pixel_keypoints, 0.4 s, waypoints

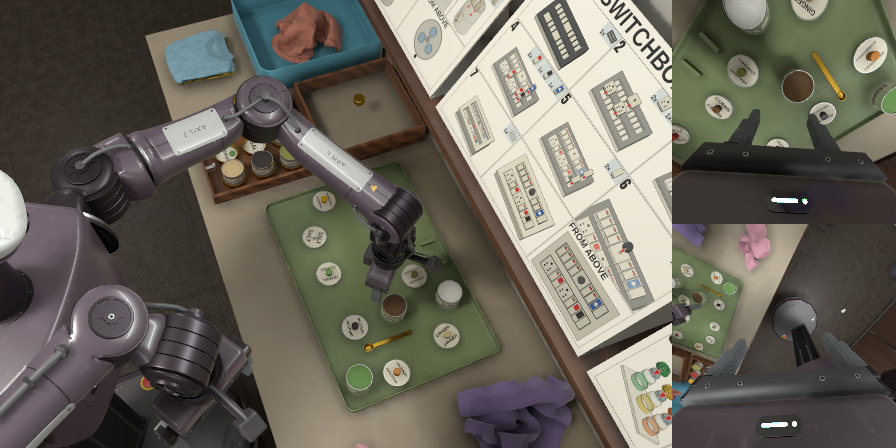R -156 230 827, -1 49 87, -58 71 -40, 110. L 98 119 1345, -2 49 87, -41 79 -45, 68. Base. Camera 1327, 1 -49 -87

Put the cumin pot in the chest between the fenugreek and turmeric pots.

R361729499410708499343832500 L566575496552638496568584496 B500500500
